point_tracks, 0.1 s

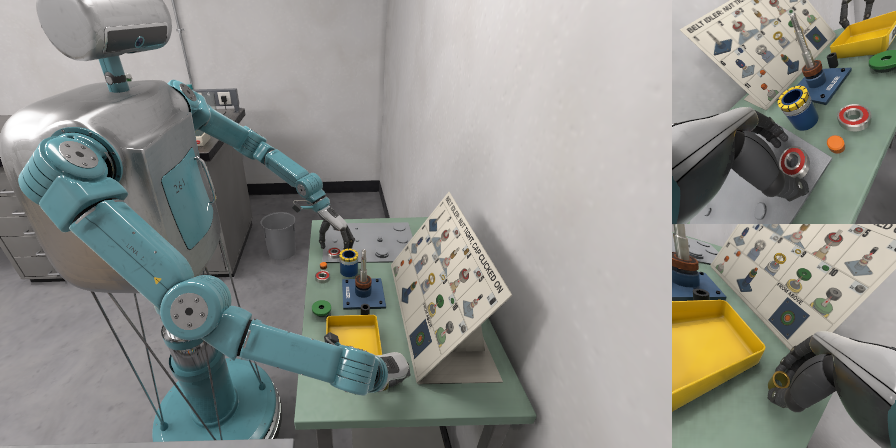R 103 346 788, -8 69 72, 92 -23 32, 21, tips 15 29 124, 21 65 125, 4 64 124. L -6 79 1191, -5 93 38, -92 -18 33, 64, tips 15 -7 124, 21 -86 126, 4 -86 125. Base. Camera 1552, -3 -85 -53
0: (392.1, 356.9, 0.702)
1: (373.4, 383.2, 0.782)
2: (389.7, 376.2, 0.795)
3: (0.015, 0.029, 0.124)
4: (0.021, 0.065, 0.125)
5: (0.004, 0.064, 0.124)
10: (334.9, 212.9, 1.146)
11: (321.8, 244.0, 1.205)
12: (345.0, 249.1, 1.177)
13: (0.015, -0.007, 0.124)
14: (0.021, -0.086, 0.126)
15: (0.004, -0.086, 0.125)
base: (0.000, 0.000, 0.000)

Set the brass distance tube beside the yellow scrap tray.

0: (392.2, 356.4, 0.701)
1: (373.0, 383.0, 0.780)
2: (390.2, 375.6, 0.794)
3: (0.015, 0.028, 0.124)
4: (0.021, 0.066, 0.125)
5: (0.004, 0.066, 0.124)
10: (334.8, 215.7, 1.150)
11: (321.9, 246.6, 1.209)
12: (344.9, 251.7, 1.181)
13: (0.015, -0.008, 0.124)
14: (0.021, -0.087, 0.125)
